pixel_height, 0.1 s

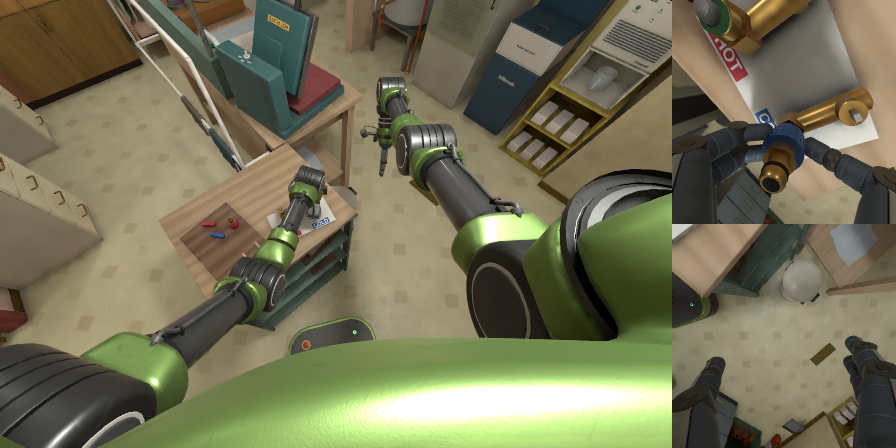R 163 753 649, -1 100 10, -3 -10 99, 126, tips 0 -75 146, 12 74 147, -12 74 147. L -76 866 472, -3 98 -21, 10 21 97, 27, tips 0 25 128, 12 -19 130, -12 -19 130. Base. Camera 919, 0 90 44, 100 0 0

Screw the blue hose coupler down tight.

R379154166 L315210055500495499501t500502500i500498500m500499500 B500500500
